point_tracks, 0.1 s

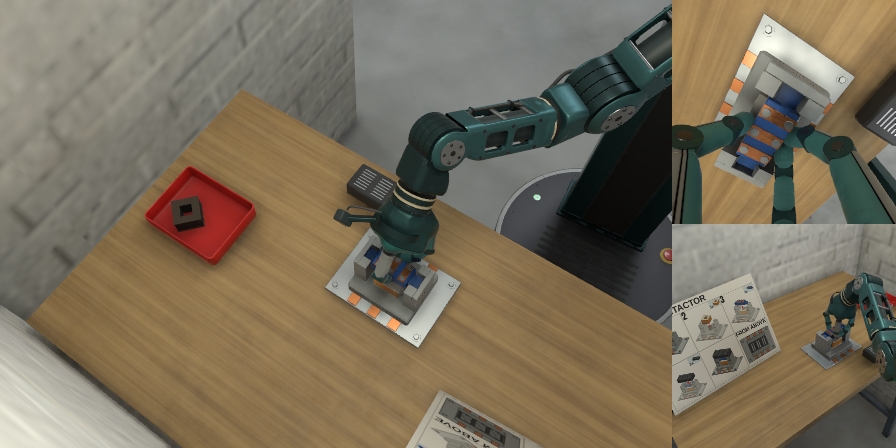R 103 54 1044, 2 49 87, 56 -73 40, 20, tips 0 -41 153, 6 4 152, -6 4 151. Base. Camera 1047, -5 -45 -89
0: (404.4, 219.7, 0.939)
1: (392.2, 265.6, 1.036)
2: (405.1, 246.9, 1.052)
3: (0.000, -0.041, 0.153)
4: (0.006, 0.004, 0.152)
5: (-0.006, 0.004, 0.151)
base: (0.000, 0.000, 0.000)

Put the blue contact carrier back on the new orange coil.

0: (405.0, 220.8, 0.943)
1: (395.0, 263.0, 1.043)
2: (403.1, 251.3, 1.053)
3: (0.000, -0.031, 0.151)
4: (-0.003, -0.002, 0.146)
5: (0.002, -0.001, 0.146)
